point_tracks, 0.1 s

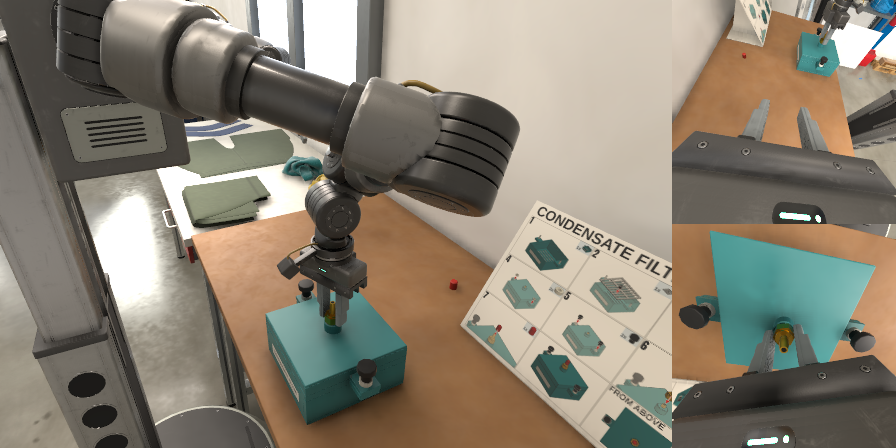R -5 158 760, 0 88 48, -76 -31 57, 27. L -62 -235 1158, 34 84 -43, -92 19 -35, 40. Base. Camera 1454, 0 -88 -48
0: (331.5, 255.6, 0.702)
1: (342.2, 318.3, 0.747)
2: (322.1, 306.8, 0.773)
10: (298.6, 103.8, 1.209)
11: (301.4, 137.2, 1.147)
12: (322.2, 134.6, 1.168)
base: (0.000, 0.000, 0.000)

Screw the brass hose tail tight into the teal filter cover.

0: (331.6, 256.1, 0.703)
1: (336.1, 315.5, 0.755)
2: (328.0, 310.3, 0.767)
10: (298.6, 103.9, 1.209)
11: (301.4, 137.2, 1.147)
12: (322.3, 134.6, 1.169)
